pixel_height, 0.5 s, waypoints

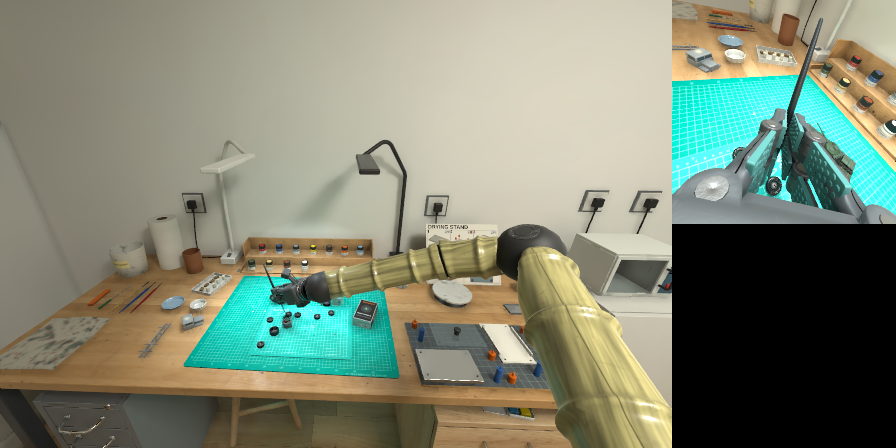R -193 556 731, -67 51 54, 63 -1 78, 7. Base. Camera 645, 0 38 93, 100 0 0

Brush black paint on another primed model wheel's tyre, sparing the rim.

R279294087500500500493 B500500500
